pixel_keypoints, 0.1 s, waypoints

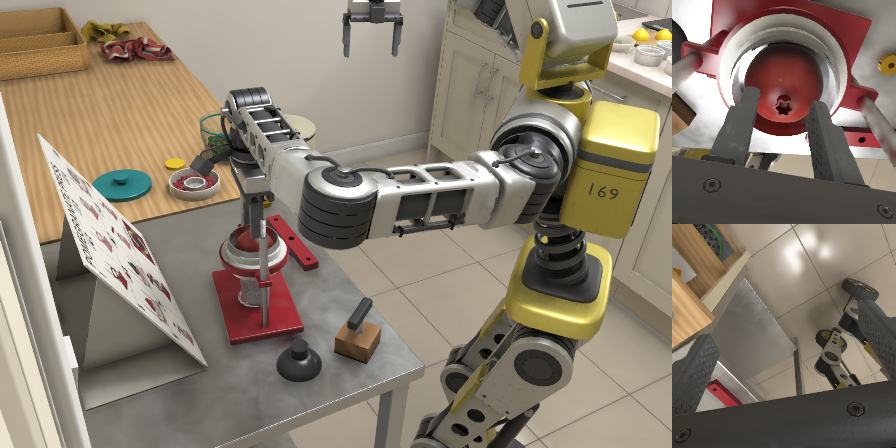R 81 -401 1524, -4 83 56, 99 -6 15, 103. L -140 -1 1110, -4 83 55, -34 -53 77, 36. Base. Camera 803, 4 -83 -56

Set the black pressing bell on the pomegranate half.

R537162501508241500559240501 L414392493412474493420500493 B500500500
